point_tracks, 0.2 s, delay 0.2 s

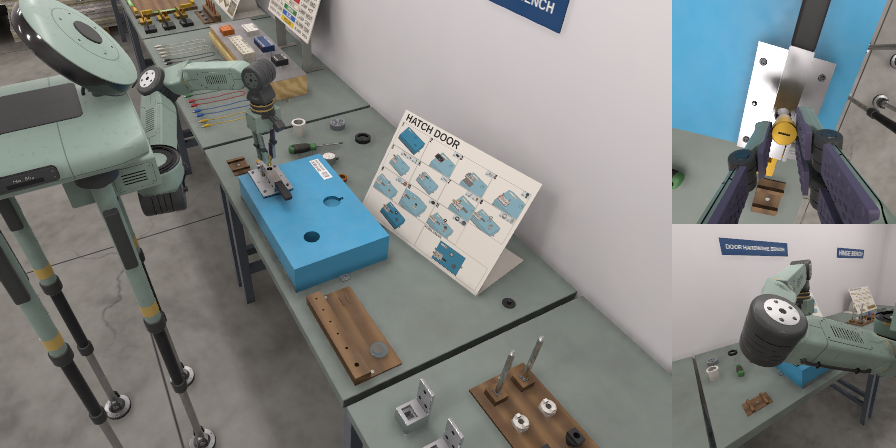R -199 -204 1497, 0 74 67, -75 45 -49, 20. Base. Camera 1042, 0 -74 -67
0: (262.6, 116.6, 1.417)
1: (272.2, 150.5, 1.507)
2: (261.1, 155.6, 1.487)
base: (0.000, 0.000, 0.000)

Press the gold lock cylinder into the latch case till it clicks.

0: (262.7, 118.0, 1.421)
1: (271.2, 152.1, 1.509)
2: (262.3, 156.3, 1.493)
